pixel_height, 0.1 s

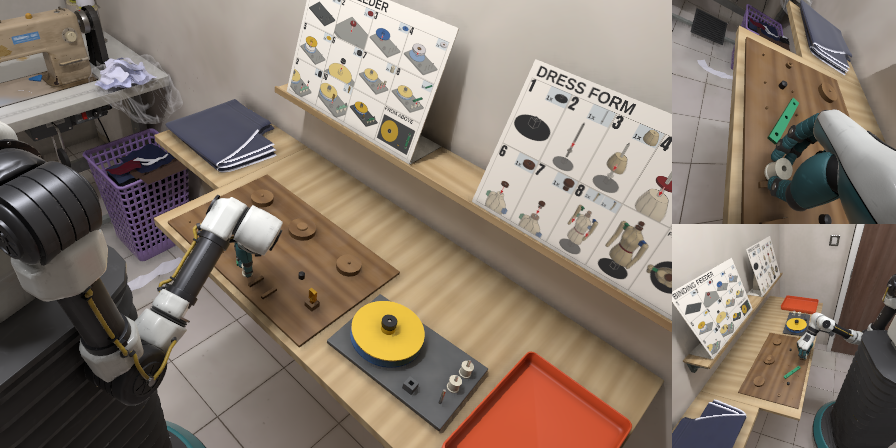R -131 856 818, 1 100 0, -28 0 96, 16, tips 15 31 125, 24 61 125, 7 62 125, -10 40 61, -21 39 55. Base. Camera 919, 5 66 75, 100 -8 0

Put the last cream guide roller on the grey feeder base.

R258271070499528501485t500506499i499496499m500498500r500501500l500501499 B500500500
